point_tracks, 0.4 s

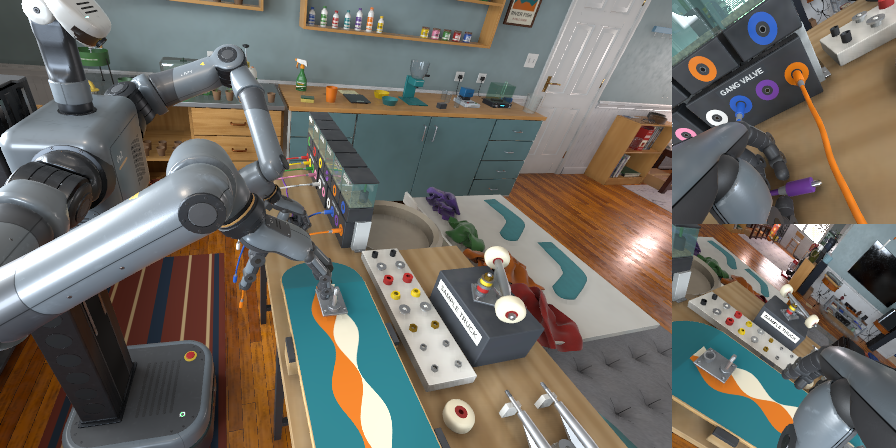R -82 90 555, -12 82 56, 97 -2 24, 96, tips 17 -13 122, 29 106 123, 6 107 125, -18 107 121. L -132 32 1058, -7 86 50, -87 20 -46, 7, tips 17 -30 107, 25 -63 109, 6 -44 75, -13 -40 66. Base. Camera 1570, 12 -82 -56
0: (286.4, 216.7, 0.488)
1: (245.5, 281.7, 0.541)
2: (319.0, 277.3, 0.569)
3: (0.017, -0.013, 0.122)
4: (0.029, 0.106, 0.123)
5: (0.006, 0.107, 0.125)
6: (-0.018, 0.107, 0.121)
10: (291.9, 197.8, 0.998)
11: (287.4, 234.3, 1.052)
12: (295.5, 232.5, 1.064)
13: (0.017, -0.030, 0.107)
14: (0.025, -0.063, 0.109)
15: (0.006, -0.044, 0.075)
16: (-0.013, -0.040, 0.066)
base: (0.000, 0.000, 0.000)

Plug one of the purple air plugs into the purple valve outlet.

0: (287.0, 216.7, 0.488)
1: (245.9, 281.6, 0.541)
2: (319.4, 277.4, 0.569)
10: (291.8, 198.5, 1.000)
11: (287.7, 234.8, 1.054)
12: (295.2, 233.1, 1.065)
13: (0.017, -0.032, 0.108)
14: (0.025, -0.060, 0.109)
15: (0.006, -0.043, 0.075)
